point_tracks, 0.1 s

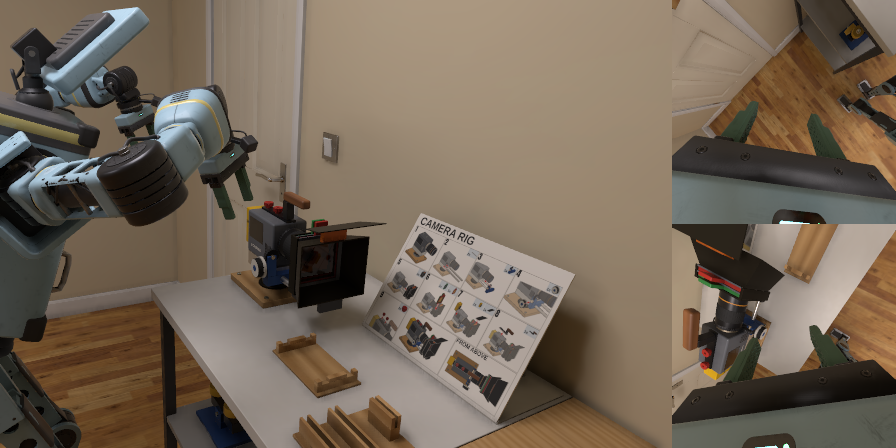R -200 -41 1138, 22 86 45, -33 50 -80, 69. L -557 -220 1652, 22 87 44, -36 50 -79, 70. Base. Camera 1474, 6 -95 -29
0: (218.7, 148.7, 1.084)
1: (247.2, 193.0, 1.173)
2: (226.7, 213.7, 1.102)
10: (131.6, 110.0, 1.599)
11: (137.4, 154.8, 1.617)
12: (156.5, 142.9, 1.688)
base: (0.000, 0.000, 0.000)

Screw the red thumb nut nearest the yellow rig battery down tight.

0: (216.6, 149.6, 1.074)
1: (245.6, 194.3, 1.163)
2: (225.1, 215.1, 1.091)
10: (131.7, 110.0, 1.600)
11: (137.5, 154.8, 1.617)
12: (156.6, 143.0, 1.688)
